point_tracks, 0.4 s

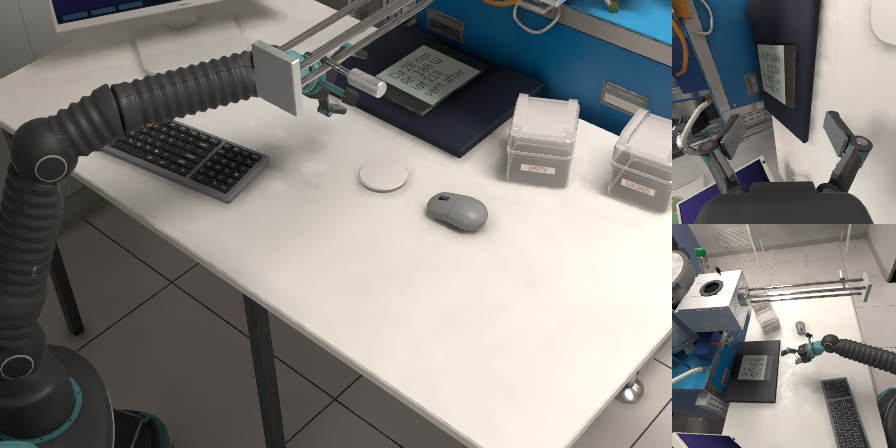R 30 -261 1880, 59 -2 80, -34 90 28, 96. Camera 1218, -4 -73 -68
0: (311.1, 74.5, 1.784)
1: (362.3, 51.0, 1.864)
2: (340.2, 110.2, 1.896)

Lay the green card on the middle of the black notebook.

0: (309.9, 74.3, 1.781)
1: (361.2, 51.1, 1.862)
2: (338.9, 110.3, 1.893)
